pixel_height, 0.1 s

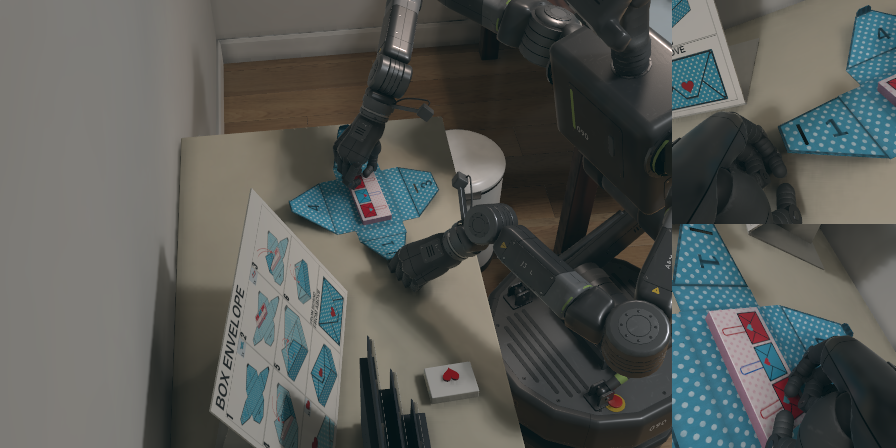R 6 1344 1366, -3 100 -3, -63 -4 -77, 4, tips 17 33 103, 18 62 105, 6 43 73, -9 41 65, -21 39 59. L 98 1353 1137, -10 94 31, 97 2 25, 0, tips 18 -36 106, 18 -58 108, 7 -43 74, -10 -40 66, -21 -39 60. Camera 1352, -2 73 68, 100 3 0

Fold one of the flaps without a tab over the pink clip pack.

R361185000501500499505t500497503i499503503m500500500r500500500l500500500 L411270000500500500501t501500501i500500500m500500500r500500500l500500499
